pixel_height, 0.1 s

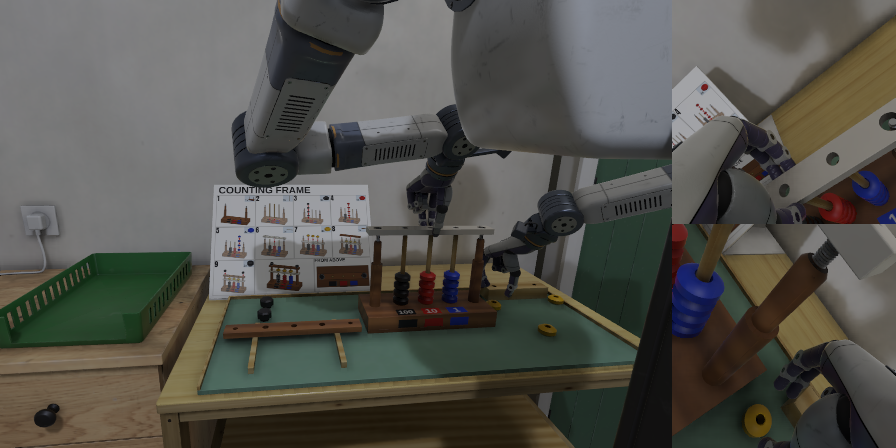R 381 345 785, 1 100 0, -54 0 84, 45, tips 15 17 124, 24 77 125, 6 77 126, -10 40 66, -22 39 59. L 207 193 739, 0 100 0, 12 0 -99, 27, tips 15 -26 124, 23 -68 125, 6 -68 125, -10 -43 55, -22 -42 51. Base. Camera 411, 0 25 97, 100 -2 0

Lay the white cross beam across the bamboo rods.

R495285066500500500501t500500500i500501500r500500499l500500500 L431229212500500500485t501479494i499512497m500510497r500500500l501500500 B500500500
